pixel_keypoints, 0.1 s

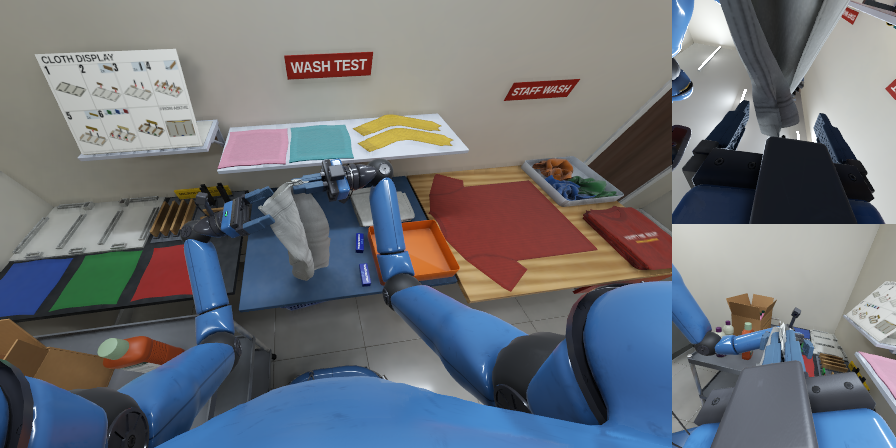R -96 -94 556, -95 20 -22, -26 -92 29, 8. L -182 -50 598, 93 -34 -13, -20 -77 61, 94. Base. Head -6 52. Camera 1690, 0 -62 -79

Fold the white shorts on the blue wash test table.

R506431499462448501459437497 L397491502435446502436492502 B500500500 E500500
